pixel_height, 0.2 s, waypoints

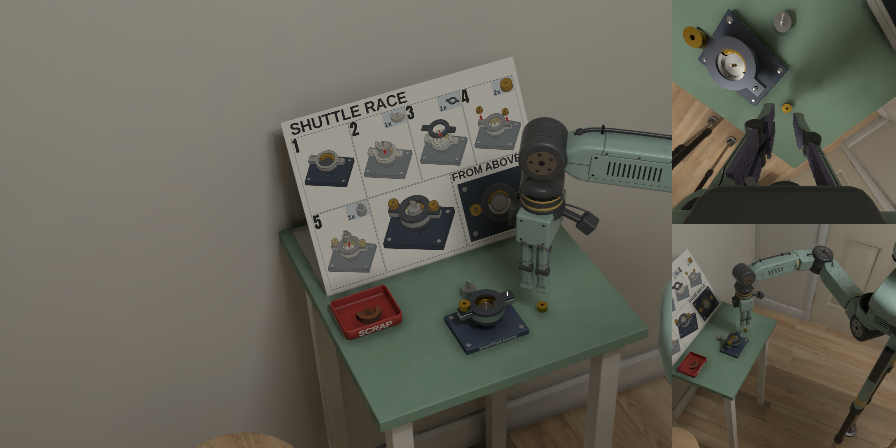R 208 1220 1293, 0 100 0, 44 0 90, 24. Base. Camera 1304, -6 64 76, 100 9 0

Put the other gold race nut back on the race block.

R541284058500458499501 B499500500
